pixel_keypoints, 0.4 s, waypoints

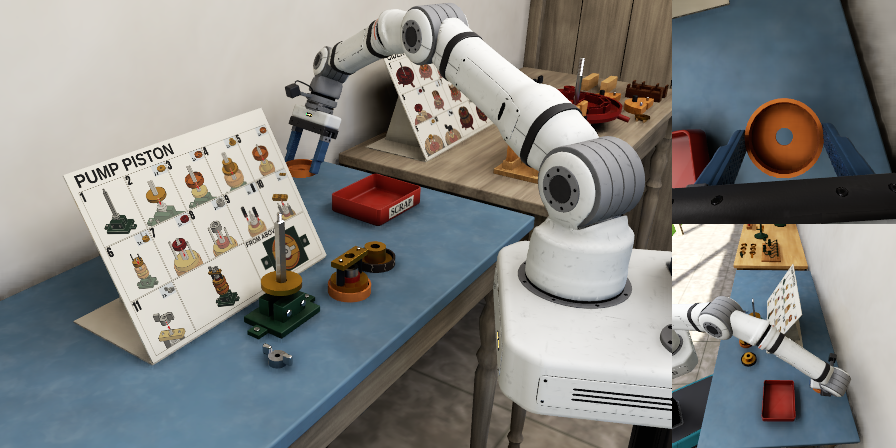R -76 -135 1610, -31 94 12, -70 -31 64, 74. Base. Camera 647, 0 -90 -43

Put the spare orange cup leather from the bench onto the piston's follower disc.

R501320434498409436470394434 B499500499
